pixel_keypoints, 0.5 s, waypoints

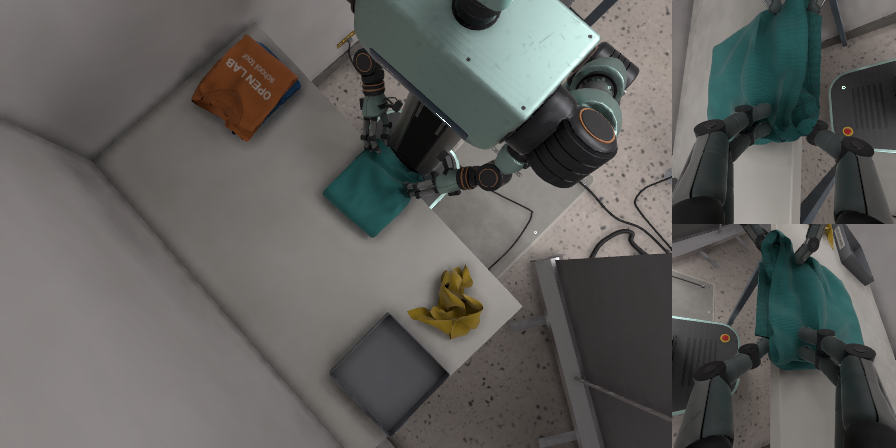R 122 -220 1329, 14 86 48, -58 47 -67, 30, tips 0 -23 144, 12 23 145, -12 23 145. L 214 -109 1317, -74 5 67, 58 -46 67, 26, tips 0 21 144, 12 -21 145, -12 -21 145. Base. Camera 1322, 0 -10 -99

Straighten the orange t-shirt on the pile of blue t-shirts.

R540316500550374502538384498t500499501i500500501m500500501 L616430500582431502572443498t500502501i500500500m500500501
